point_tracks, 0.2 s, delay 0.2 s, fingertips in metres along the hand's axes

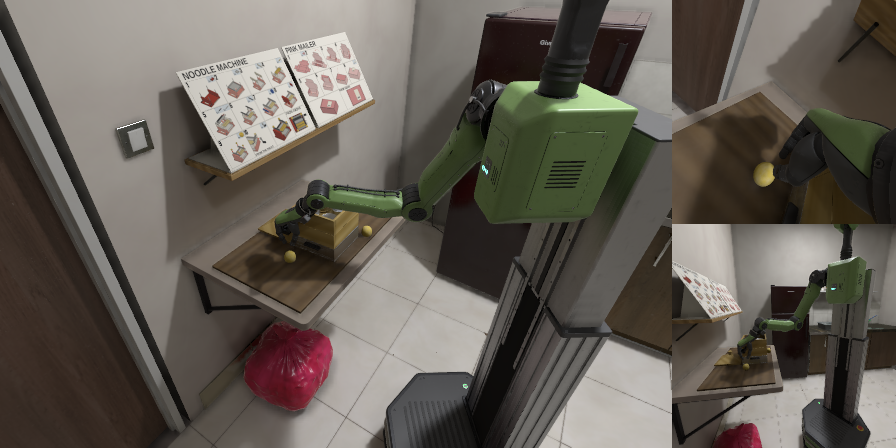R -155 57 1211, -1 81 58, -92 -23 31, 4, tips 15 33 124, 16 60 125, 6 44 74, -10 40 66. Base. Camera 828, -1 -82 -57
0: (284.8, 209.7, 1.141)
1: (290.6, 241.3, 1.207)
2: (284.1, 239.5, 1.215)
3 thumb: (0.015, 0.033, 0.124)
4 index: (0.016, 0.060, 0.125)
5 middle: (0.006, 0.044, 0.074)
6 ring: (-0.010, 0.040, 0.066)
base: (0.000, 0.000, 0.000)

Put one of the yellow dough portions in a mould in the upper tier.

0: (285.1, 214.0, 1.151)
1: (291.2, 245.4, 1.216)
2: (284.7, 243.6, 1.224)
4 index: (0.016, 0.061, 0.125)
